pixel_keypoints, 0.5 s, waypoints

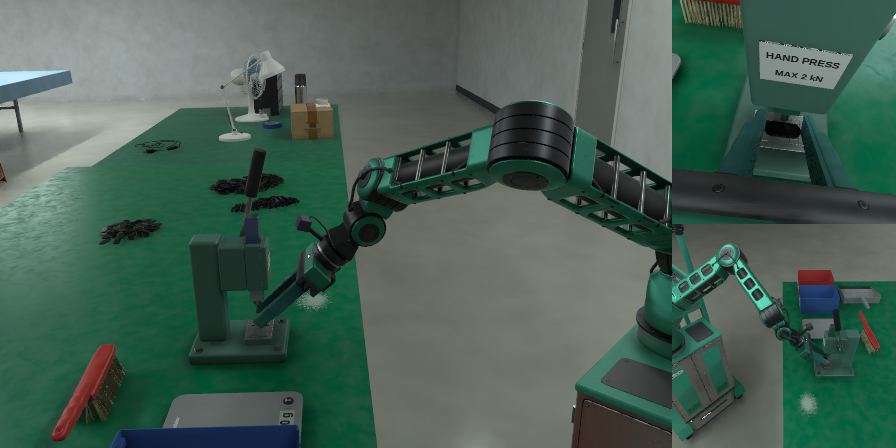R -145 177 1201, -73 65 21, -2 -32 95, 43. Camera 629, -2 -94 -33

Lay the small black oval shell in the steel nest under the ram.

R466582502422649504425628499
